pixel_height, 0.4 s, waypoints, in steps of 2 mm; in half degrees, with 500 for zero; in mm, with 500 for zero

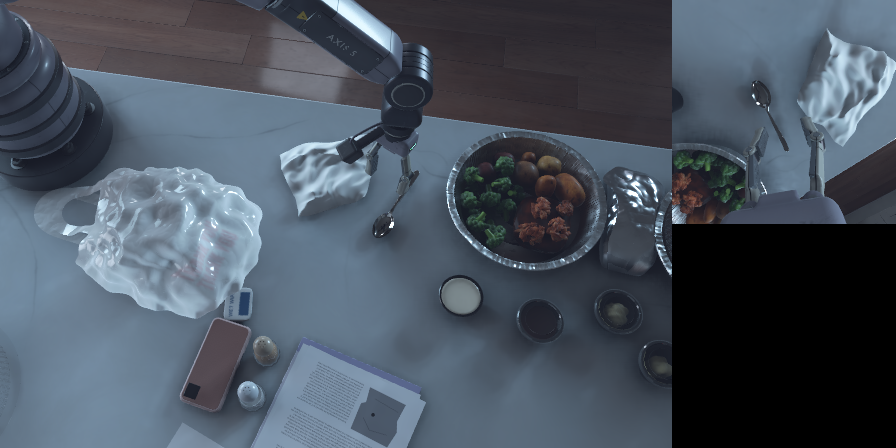R 51 789 459, -9 99 -10, -80 -1 60, 43. Camera 1780, -3 90 43, 100 3 0

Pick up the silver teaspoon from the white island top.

R405174482499490500500
